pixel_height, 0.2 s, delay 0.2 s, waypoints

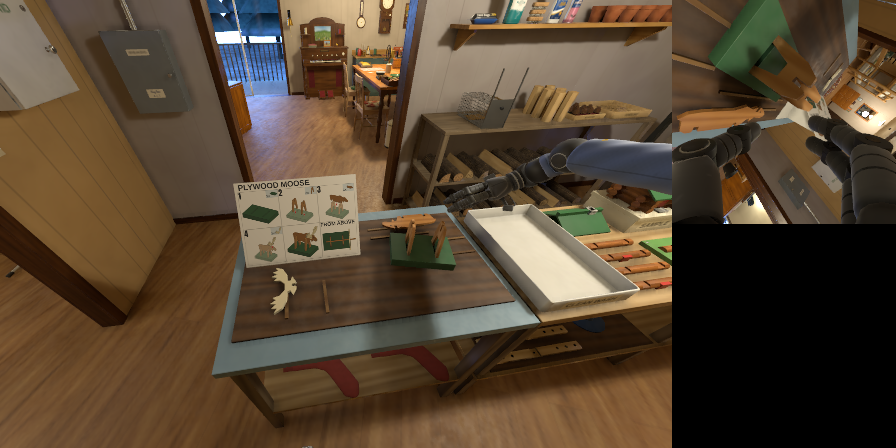R 406 508 673, -83 55 3, -47 -67 -57, 60, tips 0 -42 177, 15 41 178, -15 41 178. Base. Head 9 41. Camera 700, 0 66 75, 100 1 0

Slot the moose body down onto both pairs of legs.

R442202175524469464501t500500500i500500500m500500500 B500500500 E499500
